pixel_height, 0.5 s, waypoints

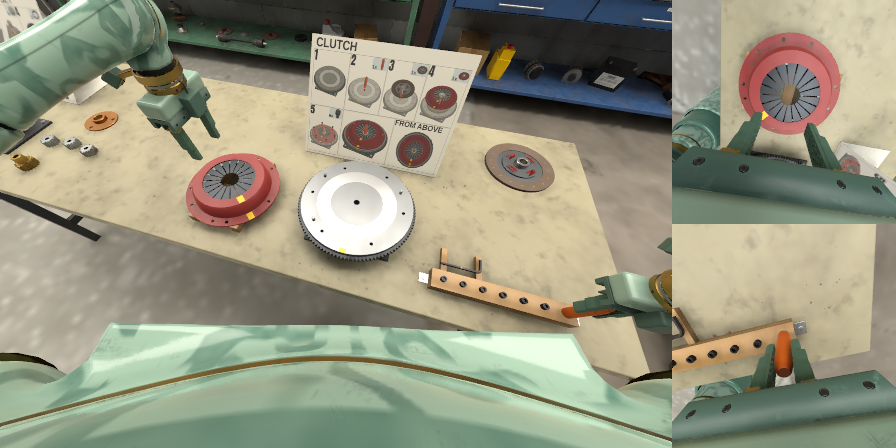R 489 455 67, 0 100 0, 95 0 -30, 21. L -284 336 389, 0 100 0, 29 0 96, 60. Base. Camera 529, 0 87 49, 100 0 0

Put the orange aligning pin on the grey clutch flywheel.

R608298117500500499480 L204142193500500500500
